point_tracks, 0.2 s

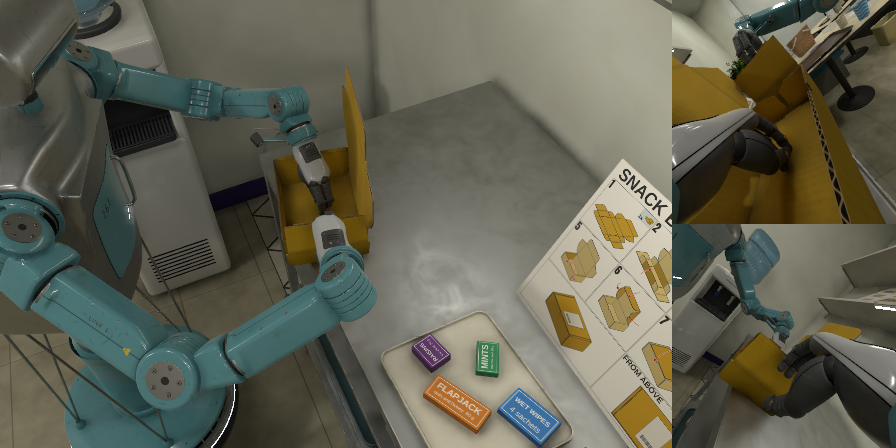R -14 44 1079, 1 26 97, -15 -95 26, 40, tips 15 19 124, 21 75 126, 4 74 125. L -31 -37 1304, 19 80 56, -41 -45 79, 0, tips 17 -57 117, 21 -63 124, 5 -41 119. Base. Camera 1788, -8 -68 -73
0: (325.4, 231.0, 0.964)
1: (329.4, 265.2, 1.072)
2: (324.4, 231.6, 1.087)
3: (0.015, 0.019, 0.124)
4: (0.021, 0.075, 0.126)
5: (0.004, 0.074, 0.125)
10: (307.6, 155.7, 1.237)
11: (318.3, 203.4, 1.312)
12: (322.1, 207.5, 1.297)
13: (0.017, -0.057, 0.117)
14: (0.021, -0.063, 0.124)
15: (0.005, -0.041, 0.119)
base: (0.000, 0.000, 0.000)

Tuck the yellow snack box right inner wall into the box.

0: (323.2, 213.6, 0.981)
1: (327.9, 250.6, 1.088)
2: (322.5, 217.9, 1.105)
4: (0.021, 0.074, 0.126)
5: (0.004, 0.075, 0.126)
10: (308.0, 158.6, 1.244)
11: (318.1, 205.7, 1.320)
12: (321.8, 209.9, 1.305)
14: (0.021, -0.060, 0.123)
15: (0.005, -0.044, 0.122)
